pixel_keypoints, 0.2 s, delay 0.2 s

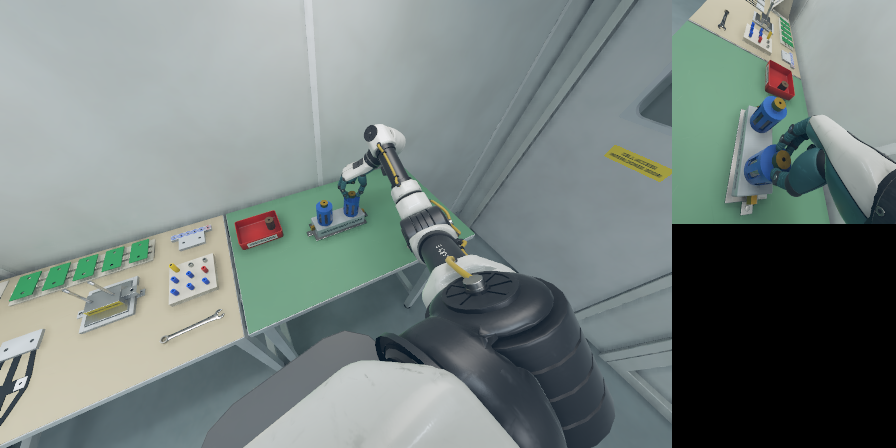R 59 -109 812, 1 64 77, -100 0 1, 24, tips 16 27 124, 24 66 125, 6 66 125, -10 40 66, -22 39 59. Base. Head -34 50. Camera 701, 0 -64 -77

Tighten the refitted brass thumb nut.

R517413498518453500512455496t504536484i497482494m500483492r500500497l501501498 B500500500
